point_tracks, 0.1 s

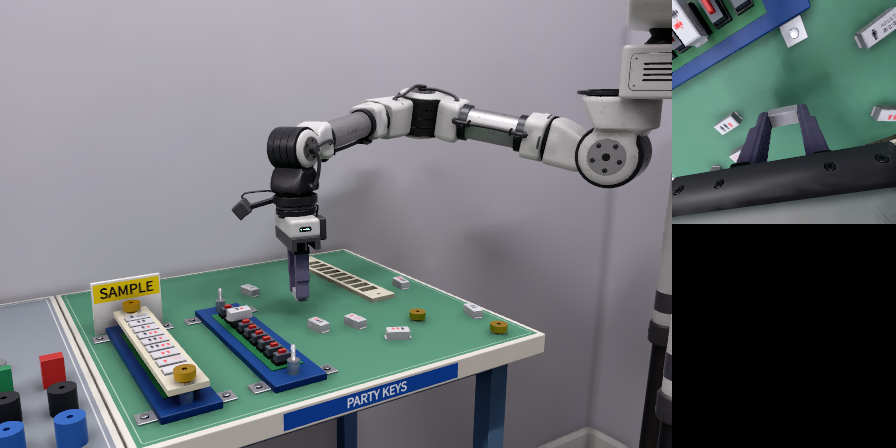R -59 102 1018, 3 98 21, -30 -19 94, 32. Base. Camera 1186, -1 -98 -22
0: (295.1, 212.9, 0.993)
1: (302.2, 290.6, 0.993)
2: (294.3, 281.5, 1.042)
base: (0.000, 0.000, 0.000)

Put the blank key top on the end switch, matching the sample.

0: (293.6, 204.0, 0.960)
1: (296.6, 283.9, 0.964)
2: (296.1, 275.5, 1.007)
